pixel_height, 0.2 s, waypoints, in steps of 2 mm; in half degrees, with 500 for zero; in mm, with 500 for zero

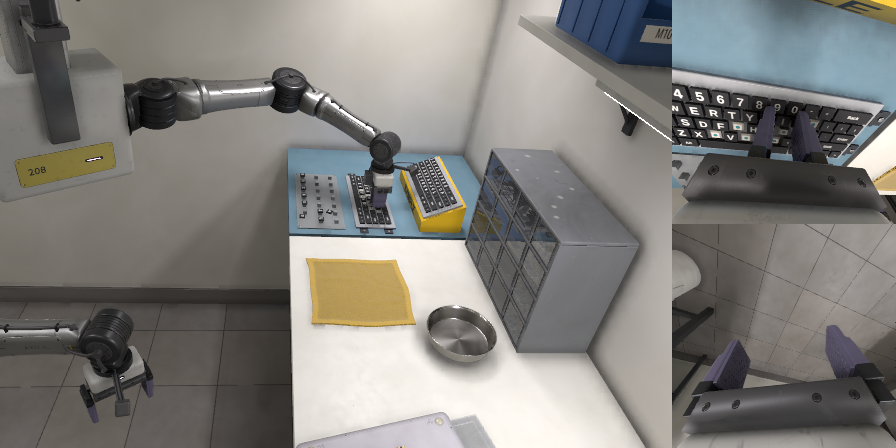R -339 897 672, 0 100 0, -79 0 -61, 94. L 201 814 1362, 1 100 -3, 9 -3 -100, 24. Camera 1591, 5 55 83, 100 -9 0

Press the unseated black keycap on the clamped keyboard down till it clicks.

R118398347500500500500 L376204380499501500501
